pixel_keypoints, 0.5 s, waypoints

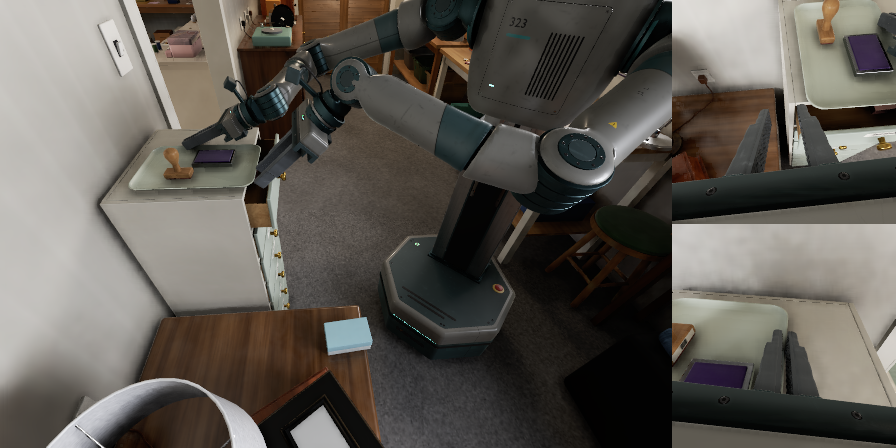R -403 -222 823, -92 35 19, -8 -63 78, 6. L -153 -105 629, -72 52 46, -10 -74 67, 35. Camera 833, 2 -72 -69

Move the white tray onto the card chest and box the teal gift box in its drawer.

R378349507340381499345371515 L531393422488447438492476420
